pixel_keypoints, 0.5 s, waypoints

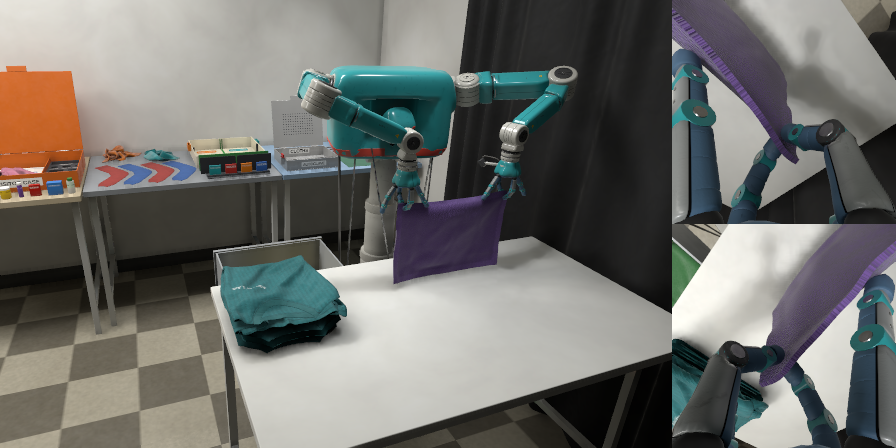R 214 -51 1554, -2 92 38, 37 36 -86, 0, tips 0 -9 120, 82 0 119, 0 5 118, -75 0 122. L 571 -94 1684, -3 93 38, -35 -36 86, 0, tips 0 6 120, 83 0 119, 0 -6 120, -85 0 117. Base. Camera 1615, 3 -92 -39

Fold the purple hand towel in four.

R572432493571488483572489488t500517488i504500498m500478483r500500500 L675417493669469487673471486t500484488i502500498m500526478r499500500 B500500500
